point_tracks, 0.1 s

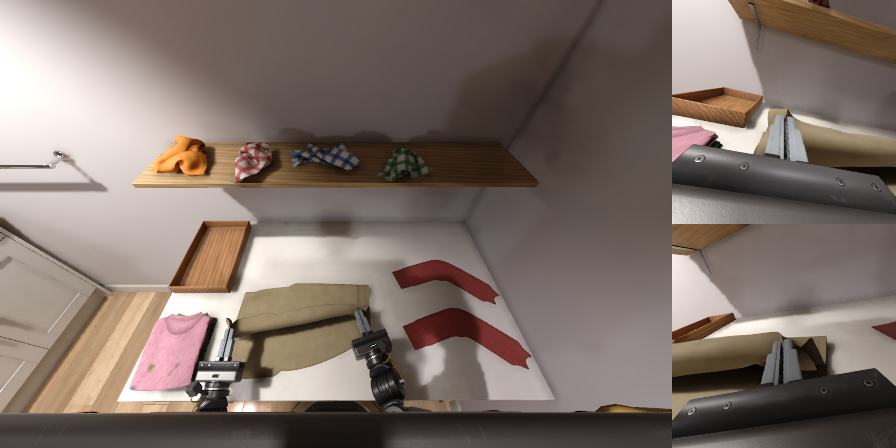R 77 299 742, -31 -68 67, 95 -23 20, 2. L -320 330 676, 0 -83 56, 100 0 0, 3. Base. Head 0 48. Camera 1609, 0 -67 -74
0: (373.4, 351.8, 0.662)
1: (355.0, 314.4, 0.740)
2: (361.3, 312.3, 0.744)
10: (217.3, 380.9, 0.609)
11: (232.9, 332.2, 0.676)
12: (225.2, 332.2, 0.676)
base: (0.000, 0.000, 0.000)
head: (-0.001, 0.839)

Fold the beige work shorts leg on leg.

0: (373.5, 352.6, 0.660)
1: (355.3, 315.0, 0.739)
2: (361.0, 313.1, 0.743)
10: (216.8, 381.9, 0.608)
11: (232.0, 333.1, 0.676)
12: (225.4, 333.1, 0.676)
head: (0.001, 0.838)
